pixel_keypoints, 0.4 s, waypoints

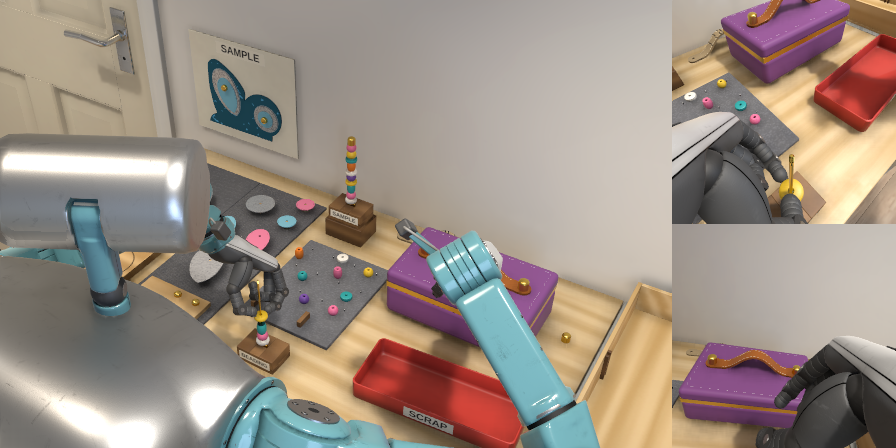R 161 85 1206, -31 45 84, 78 -39 49, 13, tips 15 27 124, 16 67 126, 6 44 74. L -118 147 1345, 9 100 2, -75 8 -66, 7, tips 17 -30 107, 18 -60 108, 7 -44 68. Base. Camera 1026, 0 -79 -61

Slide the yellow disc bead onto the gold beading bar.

R651535500603597499622580501t500500500i500500500m500500500 L417533505417648504434643506t500501500i500498500m500500500 B500500500
